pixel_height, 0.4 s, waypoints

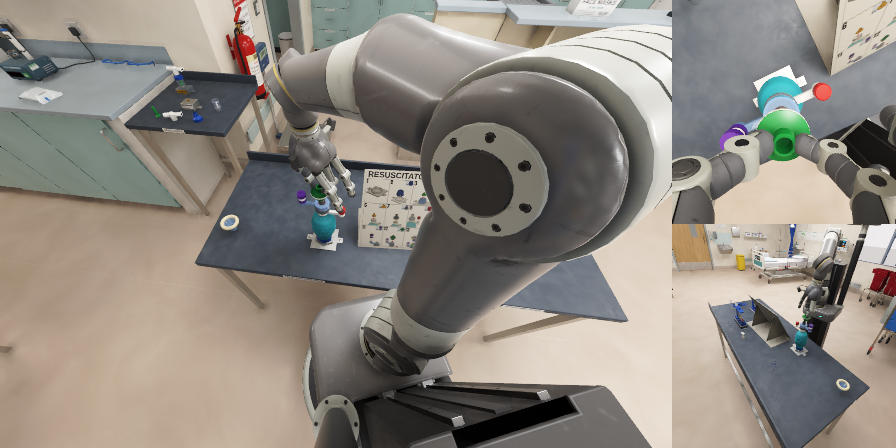R -49 469 456, 9 99 7, 81 -3 -58, 15, tips 0 -20 175, 30 91 178, 0 18 177, -30 92 177. Base. Camera 781, 0 82 57, 100 0 0

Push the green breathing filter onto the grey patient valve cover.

R320187296499500501485t500515495i500503498m500478490r500502499 B500500500
